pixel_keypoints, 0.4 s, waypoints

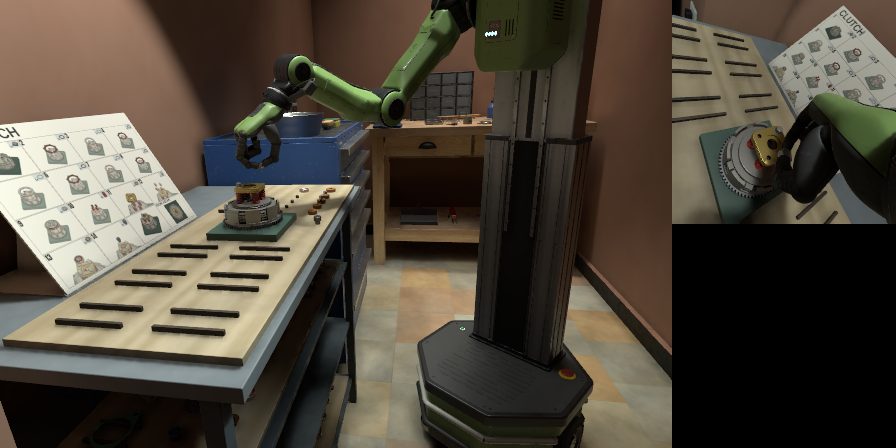R -163 -117 899, 6 95 31, -87 20 -46, 2, tips 18 34 106, 19 57 108, 7 45 63, -10 43 56. Base. Camera 1121, -5 -95 -31

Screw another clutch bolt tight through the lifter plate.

R414341496423426493416428497t500506496i501494496m500500500r500500500 B500500500
